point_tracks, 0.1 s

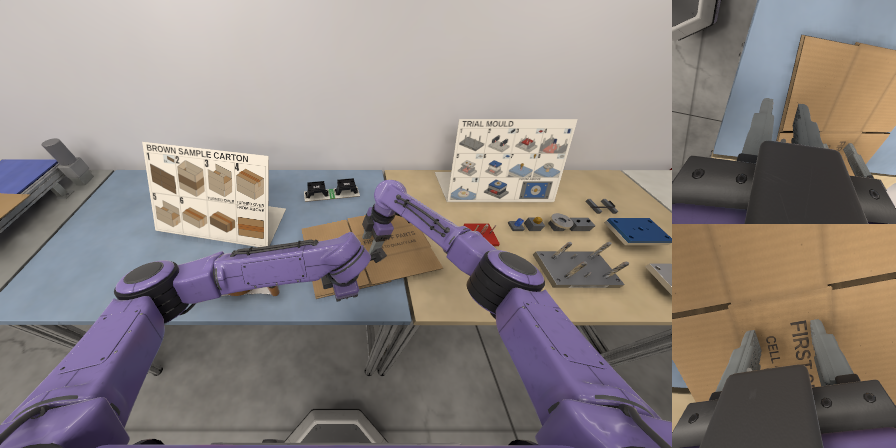R 113 63 831, -17 68 71, -24 -73 64, 55. L 11 162 644, -2 49 87, -24 -85 47, 24. Base. Head 0 49. Camera 694, 0 -66 -75
0: (380.1, 216.7, 0.746)
1: (373.2, 251.4, 0.807)
2: (365.7, 233.6, 0.855)
10: (341.6, 271.5, 0.540)
11: (337.4, 278.4, 0.655)
12: (341.7, 295.1, 0.634)
base: (0.000, 0.000, 0.000)
head: (0.001, 0.849)

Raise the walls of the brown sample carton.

0: (381.0, 220.3, 0.753)
1: (374.1, 254.3, 0.814)
2: (366.6, 236.5, 0.862)
10: (356.8, 275.4, 0.549)
11: (350.3, 281.3, 0.665)
12: (354.9, 297.9, 0.644)
